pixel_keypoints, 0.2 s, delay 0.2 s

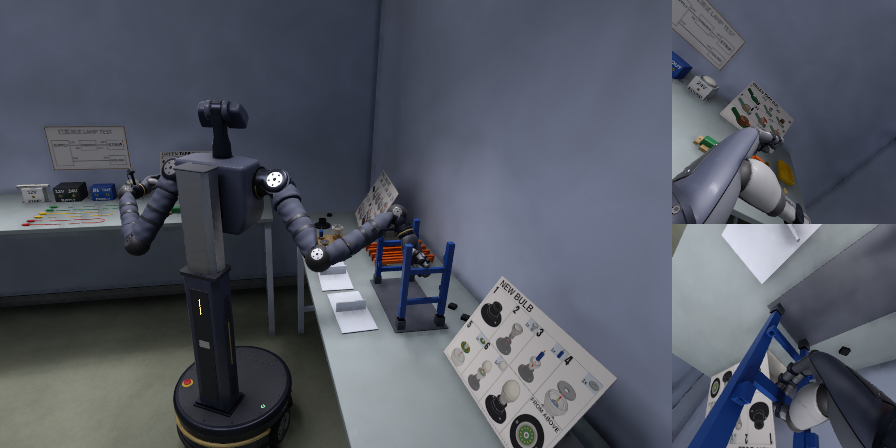R 290 148 1321, 46 44 -77, 2 86 51, 12, tips 13 33 124, 24 59 126, 6 61 126, -10 43 57, -21 39 54. L -815 -213 1978, 85 -13 52, 52 43 -74, 96, tips 15 12 123, 21 -106 124, 4 -106 125, -13 -107 122, -28 -104 102. Base. Camera 855, 3 -92 -38

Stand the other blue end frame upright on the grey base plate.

R566543504587566506587574501t504525490i497483493m499486493r500500499l501500500 L306436500
